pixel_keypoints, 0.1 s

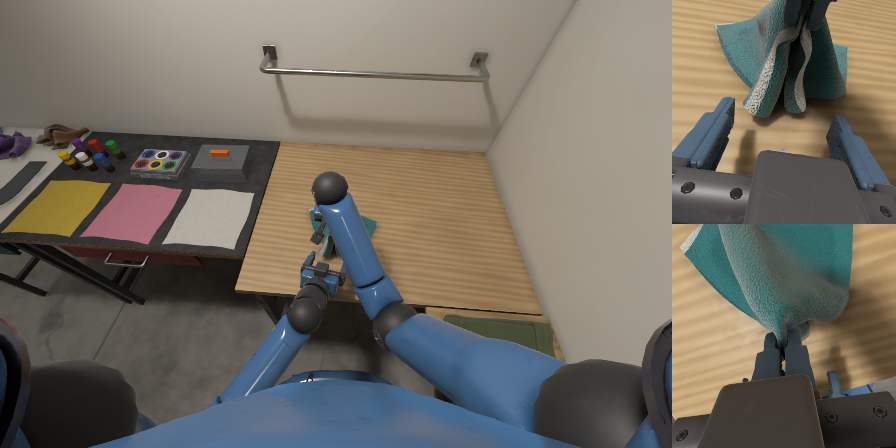R 0 7 774, 6 37 93, 97 21 -14, 9. L -20 108 782, 22 -43 88, 97 20 -15, 91. Base. Head 0 55. Camera 1412, 0 -58 -82

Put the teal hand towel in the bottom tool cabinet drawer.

R496476502496500501503503503 L481590502510559502475547502 B499500500
